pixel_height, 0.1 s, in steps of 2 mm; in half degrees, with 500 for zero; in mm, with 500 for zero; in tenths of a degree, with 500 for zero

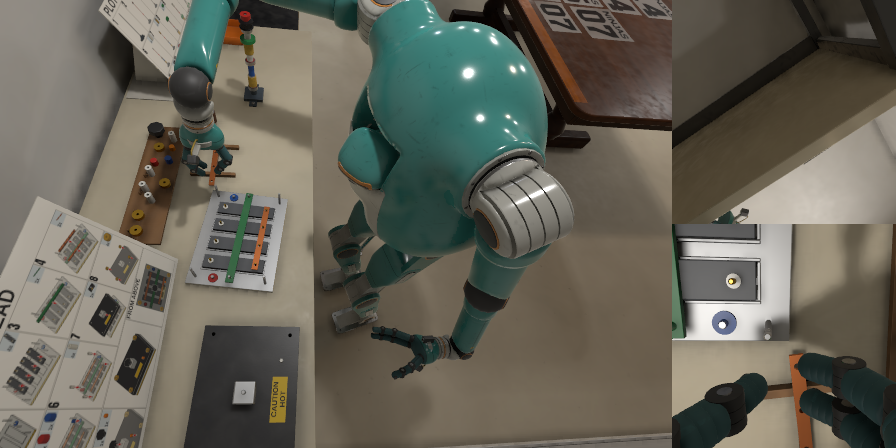R -228 679 521, -6 100 0, -100 -6 0, 17, tips 0 -18 146, 12 16 147, -12 16 147. L 246 934 147, -98 -14 -11, 17 -58 -79, 126, tips 0 75 145, 12 -74 147, -12 -74 147. Base. Camera 1544, 10 86 49, 99 -12 0

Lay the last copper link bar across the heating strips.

R208152432500496500509t500496500i500505500m500504500 L385351305 B500500500
